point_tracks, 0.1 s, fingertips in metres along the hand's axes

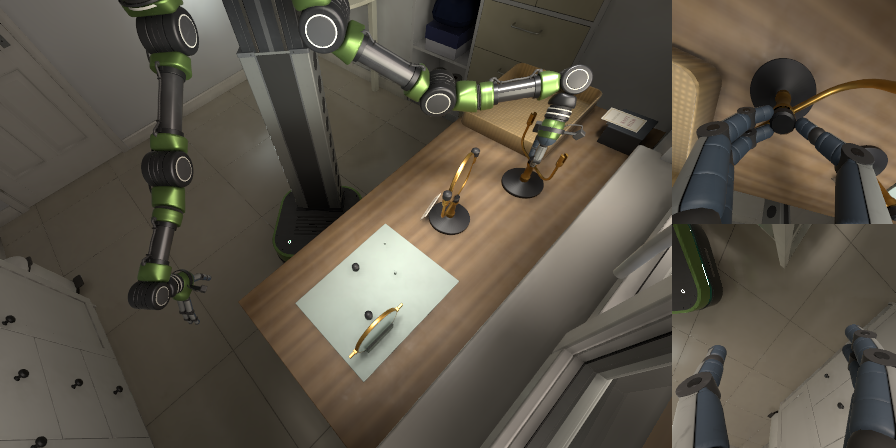R -446 245 1061, 13 54 83, -11 84 -52, 126, tips 0 -75 146, 12 74 147, -12 74 147. L 628 -207 1017, 13 54 83, -46 78 -43, 23, tips 0 21 144, 12 -20 146, -12 -18 146. Base. Camera 946, -13 -54 -83
0: (180.0, 283.7, 0.961)
1: (206.6, 276.8, 1.099)
2: (191.8, 319.7, 1.022)
3 thumb: (0.000, -0.075, 0.146)
4 index: (0.012, 0.074, 0.147)
5 middle: (-0.012, 0.074, 0.147)
10: (550.1, 127.6, 0.917)
11: (532.5, 162.1, 1.008)
12: (535.2, 152.7, 1.027)
13 thumb: (0.000, 0.021, 0.144)
14 index: (0.012, -0.020, 0.146)
15 middle: (-0.012, -0.018, 0.146)
base: (0.000, 0.000, 0.000)

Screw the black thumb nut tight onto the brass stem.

0: (179.9, 283.8, 0.961)
1: (206.5, 276.8, 1.099)
2: (191.8, 319.8, 1.023)
10: (549.6, 127.4, 0.917)
11: (531.9, 161.7, 1.008)
12: (535.0, 152.8, 1.026)
14 index: (0.012, -0.017, 0.146)
15 middle: (-0.012, -0.017, 0.146)
base: (0.000, 0.000, -0.001)
